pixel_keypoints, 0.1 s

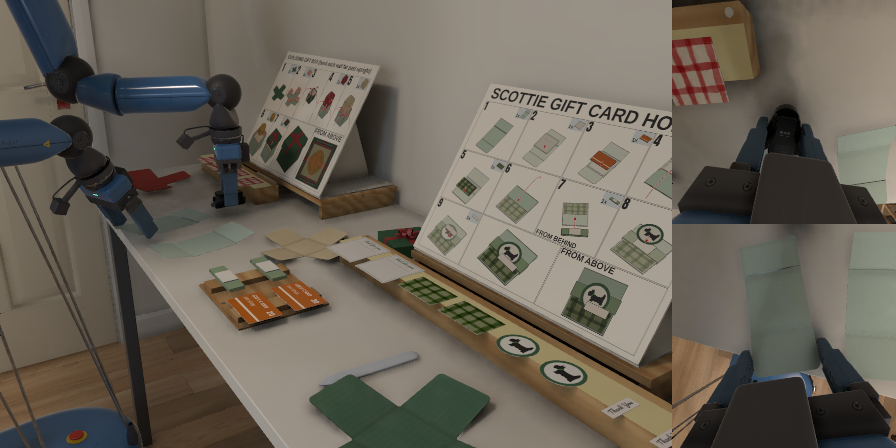R -399 2 1223, 28 68 67, 82 19 -54, 85. L -231 -60 1347, 0 94 35, 27 34 -90, 42. Base. Camera 452, -1 -94 -35

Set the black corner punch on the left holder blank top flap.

R273422499282488491318500500 L391392506395477508393465503 B500500500
